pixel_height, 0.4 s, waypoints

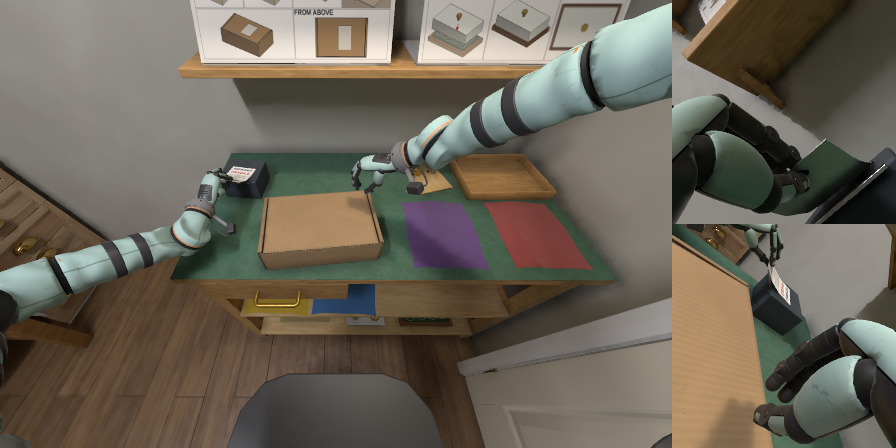R 66 379 410, -18 98 9, -87 -21 45, 12, tips 13 27 104, 18 52 105, 4 52 105. L -308 426 494, 8 50 86, -4 87 -50, 0, tips 13 -33 104, 19 -41 105, 3 -43 105. Base. Head 0 43. Camera 537, 0 79 62, 100 0 0

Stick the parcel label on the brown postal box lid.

R362187157t500500500i500500500m500500501 L225177119t501490496i498509496m500504498 B500500500 E499500
